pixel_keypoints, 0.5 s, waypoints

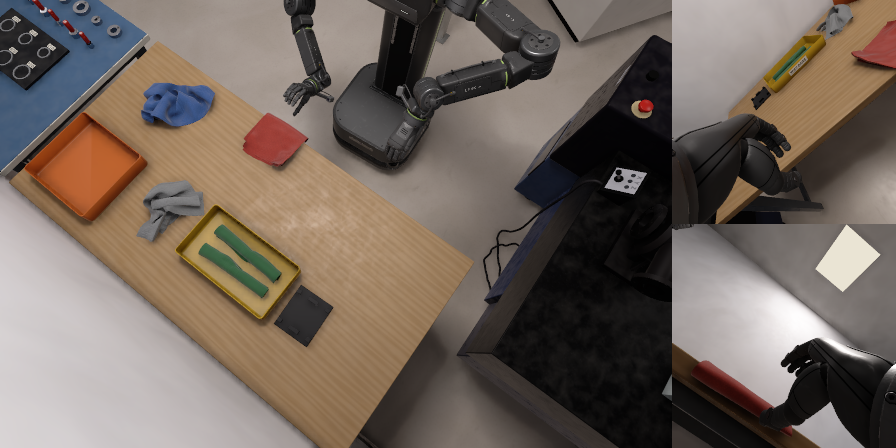R -145 -399 1440, -50 85 -16, -5 -22 -98, 60, tips 12 3 104, 18 75 105, 3 75 105, -10 76 102, -24 78 91. L 171 -222 1239, 0 28 96, 61 -76 22, 29, tips 13 -19 104, 18 -60 105, 3 -60 105, -11 -60 102, -23 -62 92. Base. Camera 2095, 0 -28 -96

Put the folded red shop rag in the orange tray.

R470304500454352500451337500t501501500i500500500m500500500r500499500l500499501 L562357500562377501551398499t500501500i500500500m500500500r500500500l500500500 B500500500
